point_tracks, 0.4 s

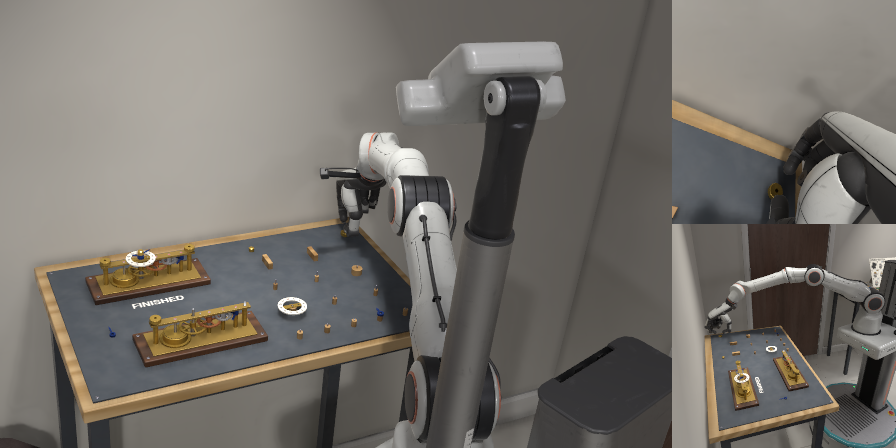R 24 9 2131, -9 87 49, -18 -49 85, 17, tips 24 39 155, 24 94 157, 9 62 105, -14 57 94, -31 55 85. Base. Camera 1067, 8 -87 -49
0: (349.8, 181.5, 2.073)
1: (346.5, 230.6, 2.115)
2: (343.6, 222.8, 2.147)
3: (0.024, 0.039, 0.155)
4: (0.024, 0.094, 0.157)
5: (0.009, 0.062, 0.105)
6: (-0.014, 0.057, 0.094)
7: (-0.031, 0.055, 0.085)
base: (0.000, 0.000, 0.000)

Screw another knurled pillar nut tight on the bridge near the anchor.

0: (349.5, 182.9, 2.075)
1: (346.3, 231.9, 2.117)
2: (343.3, 224.2, 2.149)
3: (0.024, 0.040, 0.155)
7: (-0.030, 0.055, 0.085)
